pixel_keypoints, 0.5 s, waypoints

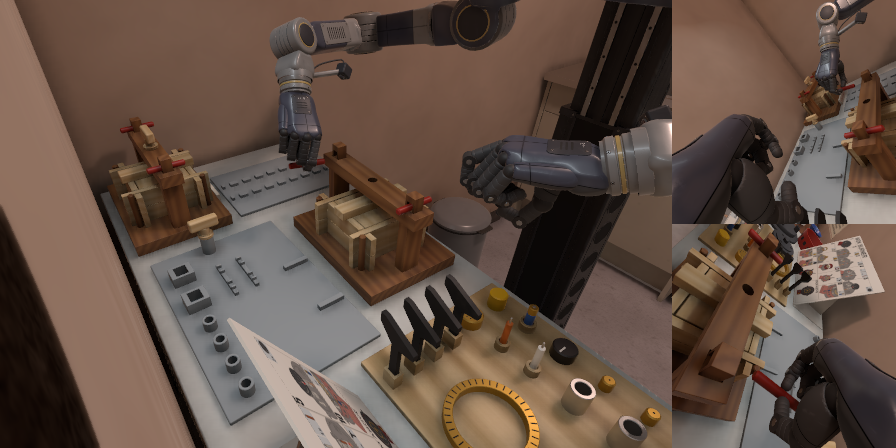R -67 -109 816, -17 82 54, 31 57 -76, 1, tips 18 34 107, 19 56 108, 6 43 67, -10 41 60, -22 40 54. L 182 -22 522, -43 60 68, 80 60 -2, 17, tips 17 -25 107, 17 -70 107, 6 -43 74, -10 -40 66, -21 -39 60. Base. Camera 549, 0 -81 -59

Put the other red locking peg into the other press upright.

R483316509474404500477409507t501503498i501496498m500500500r500500500l500500500 L720366500658488500631458500t500500500i500500500m500500499r500500500l500500500 B500500500
